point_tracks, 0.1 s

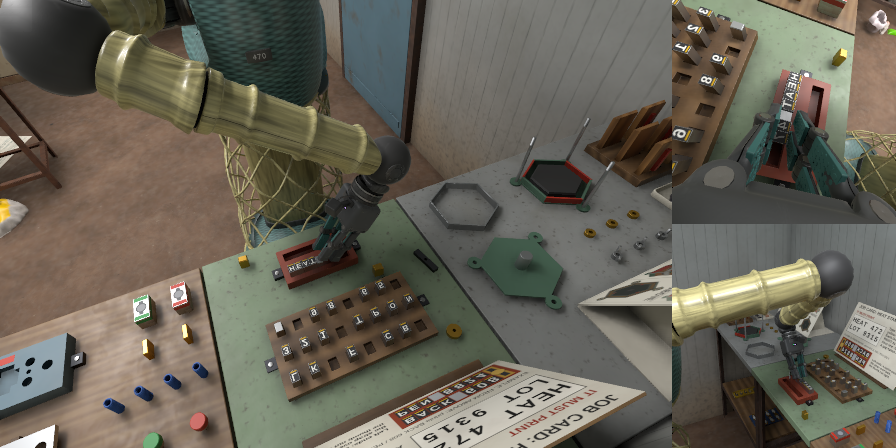R -16 52 769, -46 72 51, -38 -69 62, 19. Base. Camera 1529, -6 -65 -76
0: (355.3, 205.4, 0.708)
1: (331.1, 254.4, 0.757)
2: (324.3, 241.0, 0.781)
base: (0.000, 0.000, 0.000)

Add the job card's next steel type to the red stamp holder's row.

0: (355.3, 205.4, 0.708)
1: (332.0, 256.4, 0.754)
2: (323.3, 239.2, 0.785)
